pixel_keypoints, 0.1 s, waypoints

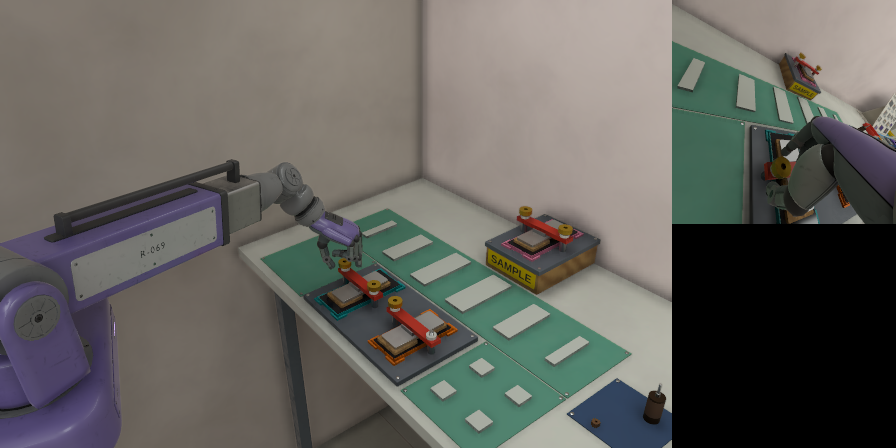R 19 81 1269, 7 86 50, 100 -4 -6, 20, tips 15 20 122, 15 75 123, 7 36 86, -8 31 78, -18 32 70. Base. Camera 766, -7 -86 -50

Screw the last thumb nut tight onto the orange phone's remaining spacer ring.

R503471497499546497515545498t500500500i500499500m500500499r500501500l500500500 B500500500
